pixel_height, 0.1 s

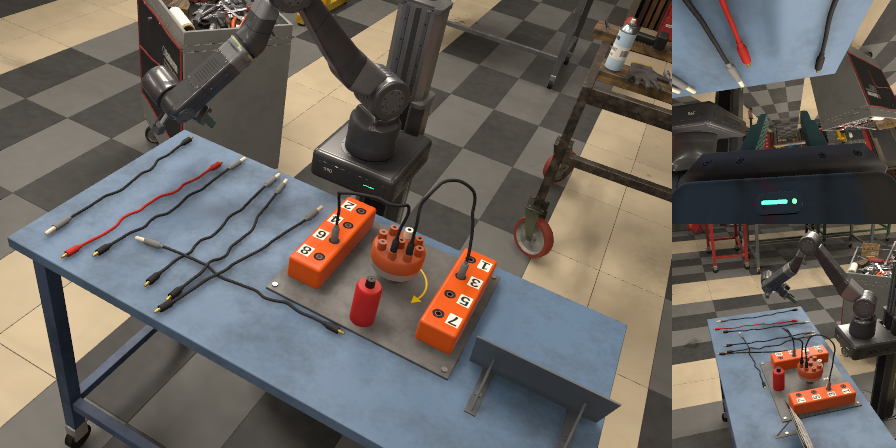R -228 897 1511, 32 70 64, -87 -6 50, 46. Base. Camera 1028, 9 62 78, 99 -14 0

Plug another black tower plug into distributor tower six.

R190119102503498494500
